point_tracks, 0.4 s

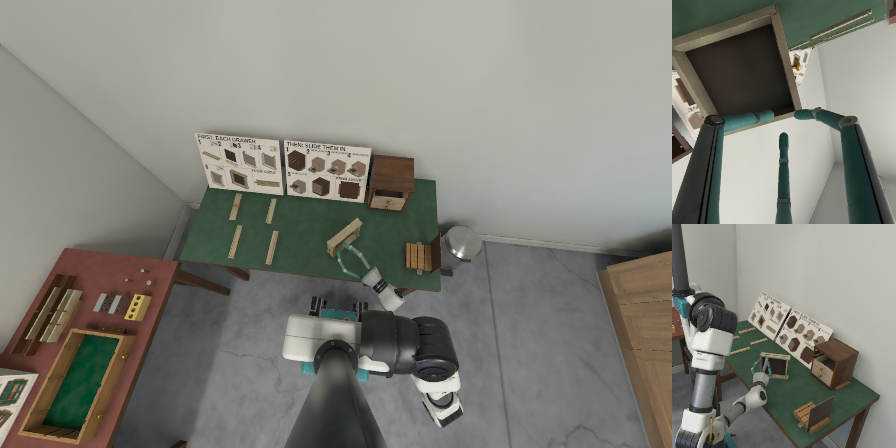R 34 106 1074, -68 -69 25, -49 17 -86, 36, tips 0 -25 200, 22 12 200, -21 12 200. Base. Camera 1180, 0 -40 -92
0: (362.1, 267.4, 1.044)
1: (345.6, 245.7, 1.098)
2: (339.7, 249.0, 1.050)
3: (0.000, -0.025, 0.200)
4: (0.022, 0.012, 0.200)
5: (-0.021, 0.012, 0.200)
base: (0.000, 0.000, 0.000)

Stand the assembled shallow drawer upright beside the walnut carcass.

0: (356.8, 274.7, 1.055)
1: (342.9, 251.9, 1.115)
2: (333.6, 259.0, 1.092)
3: (0.000, -0.024, 0.200)
4: (0.021, 0.012, 0.200)
